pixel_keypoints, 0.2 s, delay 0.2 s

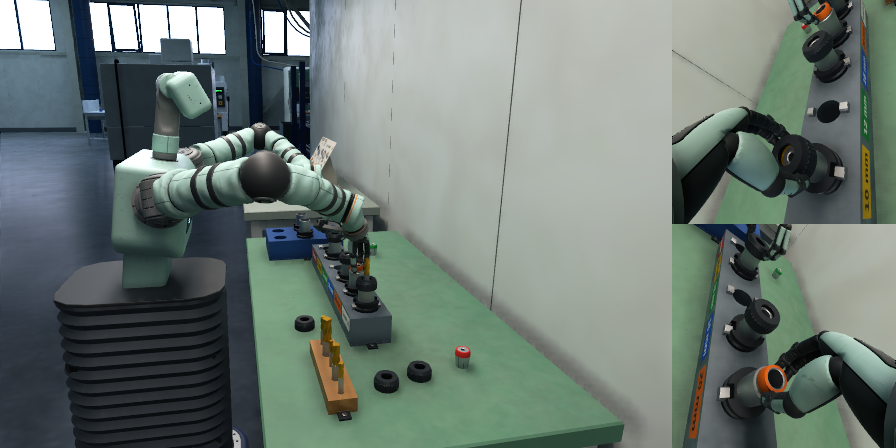R 59 110 1242, -1 96 26, 47 -23 86, 24, tips 14 20 104, 20 58 106, 5 54 105. L -4 36 1514, -1 96 27, -85 -15 51, 43, tips 13 -13 104, 20 -69 105, 5 -68 105. Camera 576, 1 -97 -26

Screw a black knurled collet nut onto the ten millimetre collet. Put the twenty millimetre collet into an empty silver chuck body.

R523495500519565505524559495t501516496i498487496m500495498 L498461500496513504500520496t502472493i499514498m500513497
